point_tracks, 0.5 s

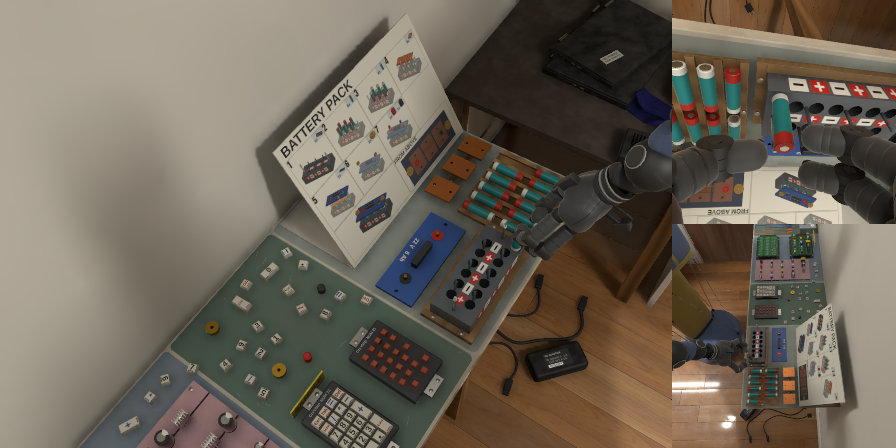R 345 7 1125, -42 35 84, -49 69 -53, 23, tips 0 -24 159, 15 22 160, -15 22 160. Base. Camera 1092, -9 -54 -83
0: (578.5, 201.5, 1.024)
1: (532.5, 218.5, 1.136)
2: (524.5, 235.3, 1.113)
3: (0.000, -0.024, 0.159)
4: (0.015, 0.022, 0.160)
5: (-0.015, 0.022, 0.160)
base: (0.000, 0.000, 0.000)

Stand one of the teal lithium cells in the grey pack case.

0: (537.9, 185.3, 1.036)
1: (526.3, 218.4, 1.145)
2: (515.3, 234.6, 1.125)
